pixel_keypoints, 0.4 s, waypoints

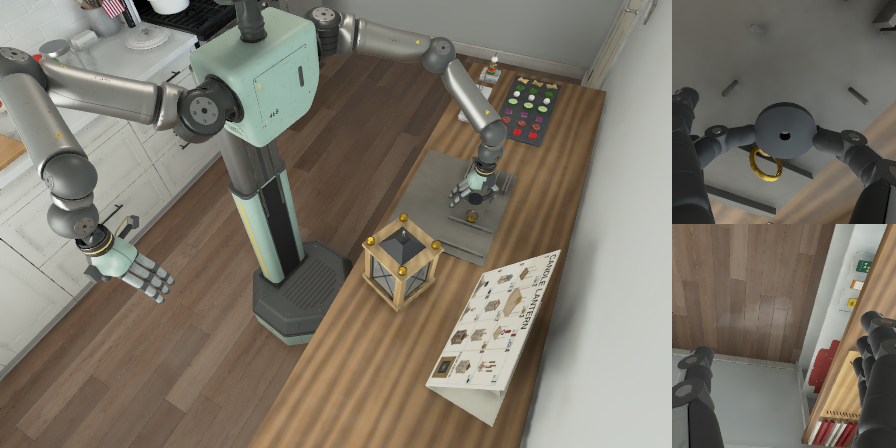R -445 129 895, 6 61 79, 97 16 -20, 126, tips 0 -75 145, 23 74 147, 0 74 147, -23 74 147. L 497 -87 1449, 6 61 79, 100 -2 -7, 44, tips 0 33 130, 23 -79 145, 0 -29 130, -23 -84 142. Base. Camera 1188, -6 -60 -80

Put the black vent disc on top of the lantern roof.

R272541500m500500500r500500500 L645420484645456485631456485t500488496i500502501m500517494r500503502 B500500500
